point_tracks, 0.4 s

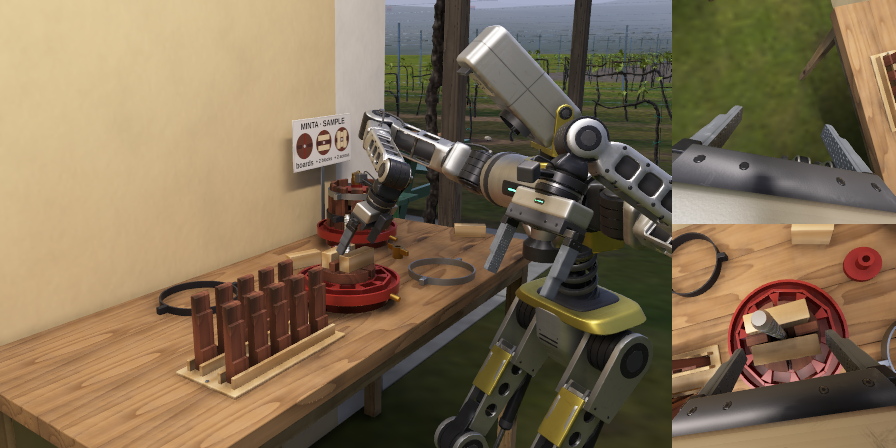R 51 46 1577, -38 76 53, 63 -20 75, 110. L 260 74 928, -40 92 6, -42 -23 88, 110. Base. Camera 598, -1 -97 -26
0: (377.2, 203.5, 1.513)
1: (339.4, 248.3, 1.528)
2: (372.2, 236.2, 1.625)
10: (553.9, 197.2, 0.921)
11: (490.0, 262.0, 0.985)
12: (551.4, 290.0, 0.870)
base: (0.000, 0.000, 0.000)

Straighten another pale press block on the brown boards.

0: (377.0, 214.7, 1.520)
1: (339.4, 259.2, 1.535)
2: (371.9, 246.5, 1.632)
10: (553.8, 197.2, 0.921)
11: (489.9, 262.0, 0.984)
12: (551.3, 290.0, 0.870)
